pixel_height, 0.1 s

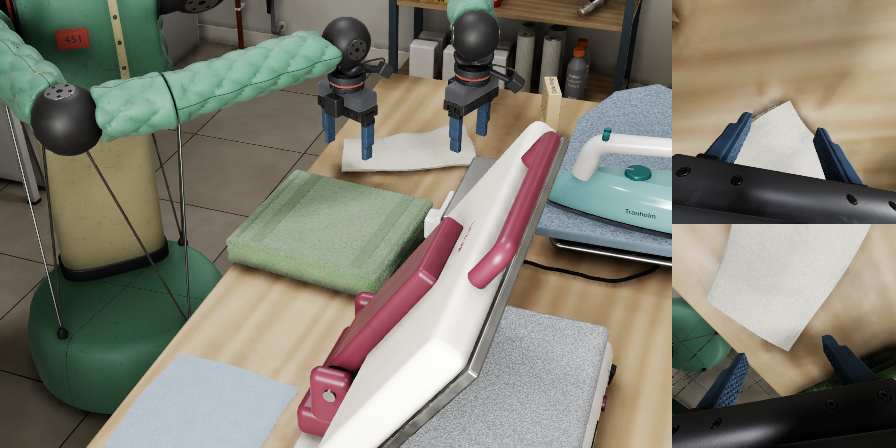R 2 899 1613, 0 100 0, 71 0 -71, 87. L 233 899 1632, 0 100 1, -68 0 -74, 73. Camera 957, -1 56 83, 100 2 0

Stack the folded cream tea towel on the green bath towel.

R348151041500500500518 L467143041500500500533
